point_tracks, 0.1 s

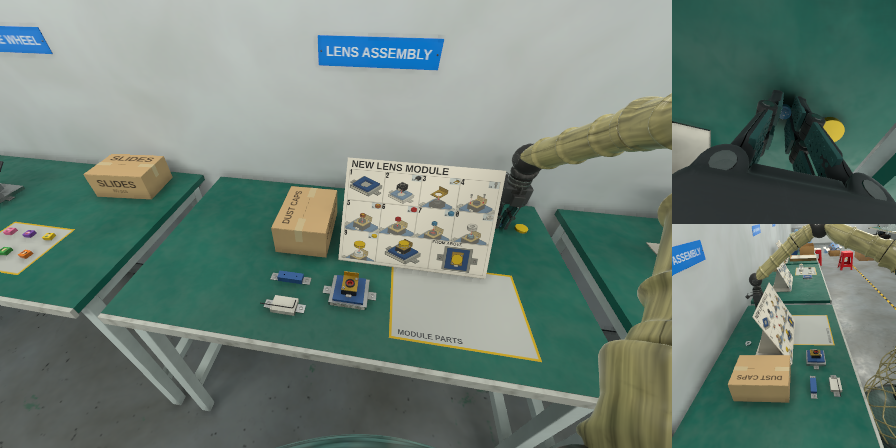R 557 -12 1000, 0 76 65, 98 11 -13, 14. Base. Camera 667, 0 -76 -65
0: (513.7, 190.0, 0.922)
1: (494.4, 219.0, 1.003)
2: (505.1, 220.1, 0.998)
base: (0.000, 0.000, 0.000)

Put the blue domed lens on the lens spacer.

0: (515.3, 186.6, 0.914)
1: (498.0, 216.4, 0.993)
2: (504.3, 217.0, 0.990)
